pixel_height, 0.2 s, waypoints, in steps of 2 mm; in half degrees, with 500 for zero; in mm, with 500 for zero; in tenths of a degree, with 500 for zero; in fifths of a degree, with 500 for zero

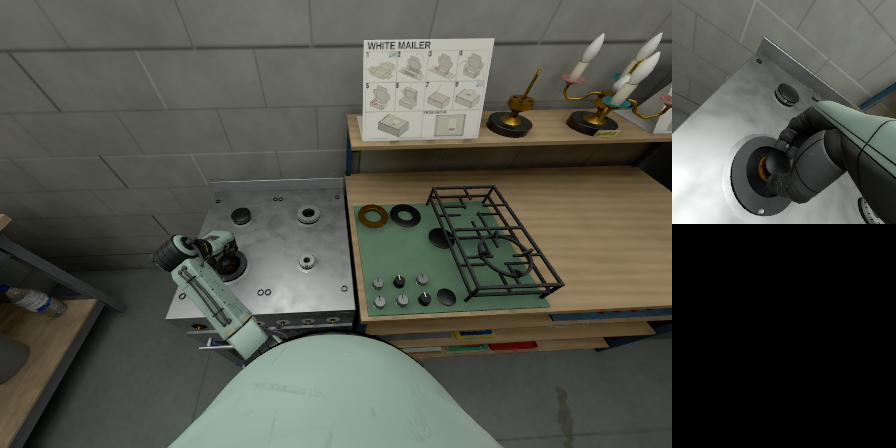R -382 709 437, 0 100 1, 12 -1 99, 37, tips 20 26 149, 32 83 150, 8 81 150, -13 52 67. Base. Head -1 50. Camera 1641, 0 77 64, 100 0 0

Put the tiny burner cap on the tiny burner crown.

R226259459500500500486t504535490i497482495m499485495r500500500 B500500499
